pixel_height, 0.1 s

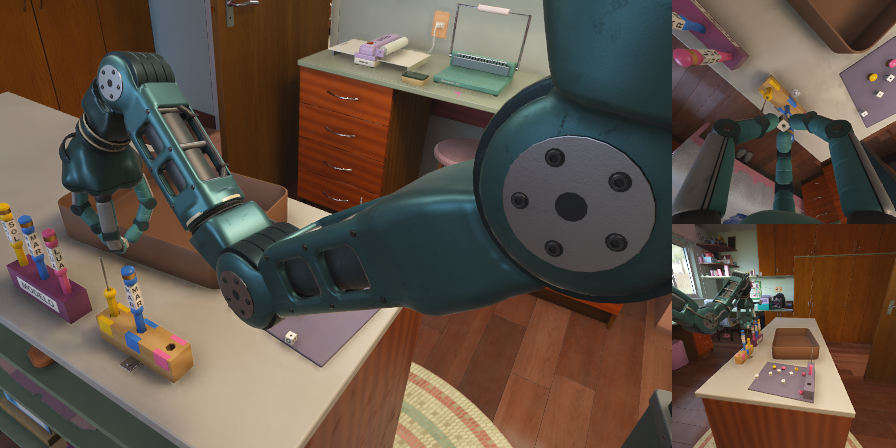R -278 421 557, 0 100 0, 97 0 -24, 14, tips 0 -16 152, 13 8 151, -12 7 151. Base. Camera 614, 3 56 83, 100 -6 0

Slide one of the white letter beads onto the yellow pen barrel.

R098236196500499501486t500502499i497498499m505498498 B500500500
